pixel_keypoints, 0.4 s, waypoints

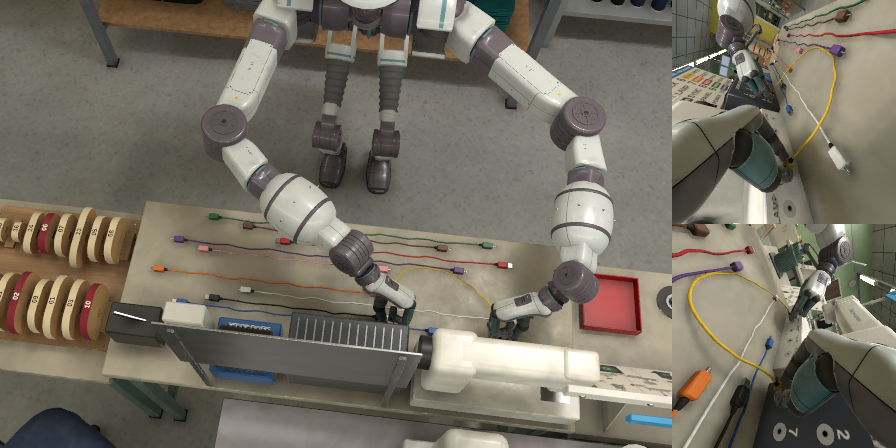R 145 265 1752, -4 87 49, 98 14 -17, 1, tips 22 42 153, 24 72 154, 9 56 78. L 418 297 1747, -14 85 52, 99 14 4, 1, tips 21 -42 153, 24 -72 155, 9 -56 79. Base. Camera 1757, 1 -42 -91

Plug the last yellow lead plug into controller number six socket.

R558606500551663500557664500t502523492i504478491m500500501 L675627500665682500660682500t502476491i505524490 B500500500
